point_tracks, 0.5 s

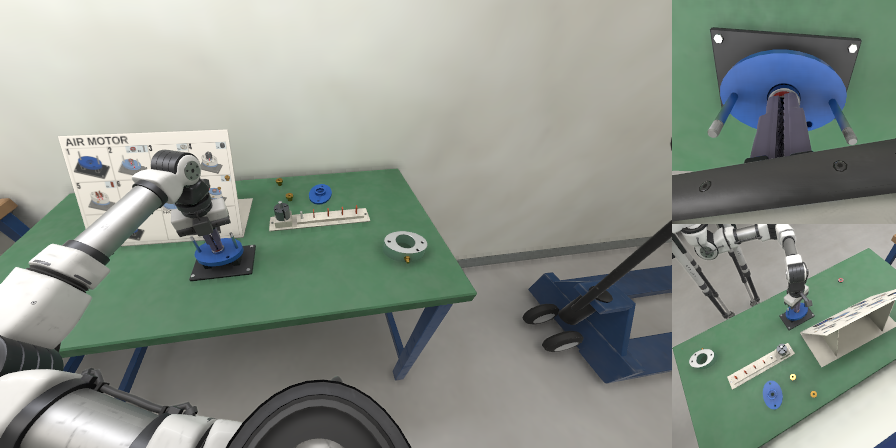R -310 53 626, 0 73 69, 90 -29 31, 3. Camera 545, 0 -73 -69
0: (196.9, 208.0, 0.544)
1: (210.3, 245.1, 0.623)
2: (219.8, 242.2, 0.630)

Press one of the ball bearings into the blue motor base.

0: (199.2, 212.3, 0.553)
1: (211.3, 248.5, 0.631)
2: (222.1, 245.3, 0.640)
